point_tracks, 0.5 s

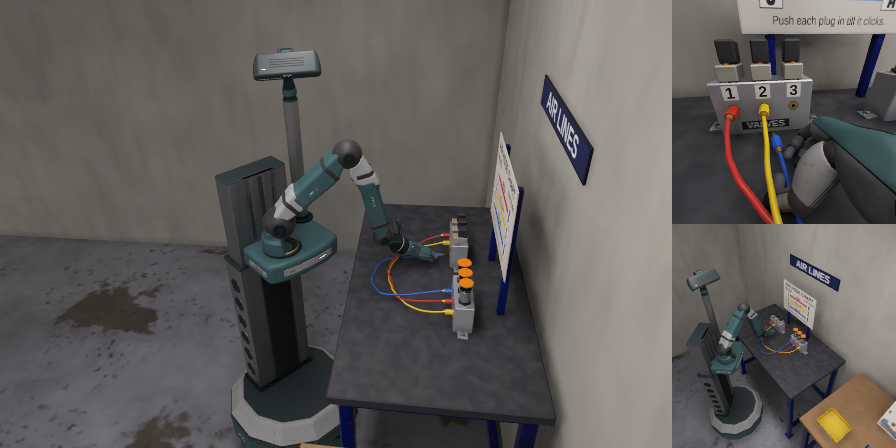R 355 128 2011, 41 33 85, 82 27 -50, 14, tips 18 24 106, 18 63 107, 6 44 74. Base. Camera 1190, -5 -85 -53
0: (418.2, 247.2, 1.909)
1: (422.9, 254.9, 2.019)
2: (430.9, 257.6, 2.002)
3: (0.018, 0.024, 0.106)
4: (0.018, 0.063, 0.107)
5: (0.006, 0.044, 0.074)
base: (0.000, 0.000, 0.000)

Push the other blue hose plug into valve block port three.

0: (418.2, 247.4, 1.909)
1: (422.9, 255.1, 2.019)
2: (430.6, 257.7, 2.003)
3: (0.017, 0.022, 0.106)
4: (0.018, 0.055, 0.108)
